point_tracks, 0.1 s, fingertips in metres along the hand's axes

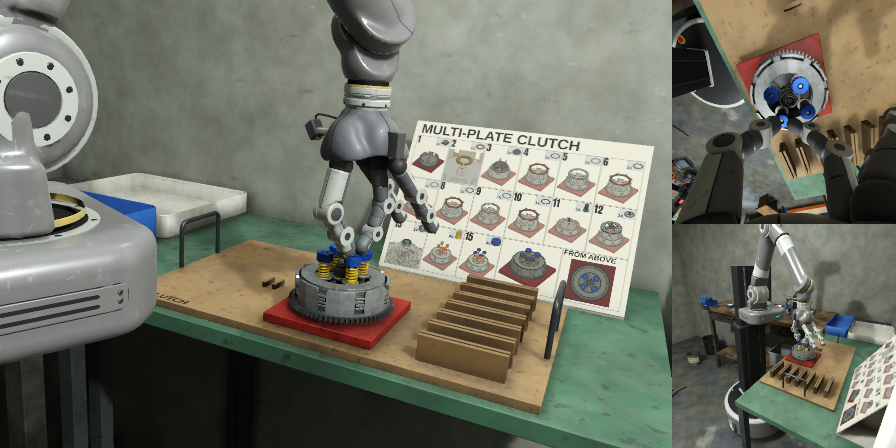R 25 21 817, -7 96 25, 73 -12 68, 6, tips 0 -16 176, 30 125 157, 0 14 178, -30 125 157. Camera 360, 7 -96 -25
0: (361.5, 150.0, 0.786)
1: (347.0, 240.2, 0.808)
2: (360.8, 237.5, 0.826)
3 thumb: (0.000, -0.016, 0.176)
4 index: (0.030, 0.125, 0.157)
5 middle: (0.000, 0.014, 0.178)
6 ring: (-0.030, 0.125, 0.157)

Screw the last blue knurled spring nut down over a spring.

0: (360.7, 150.0, 0.787)
1: (349.8, 241.1, 0.805)
2: (356.5, 236.6, 0.829)
4 index: (0.030, 0.124, 0.157)
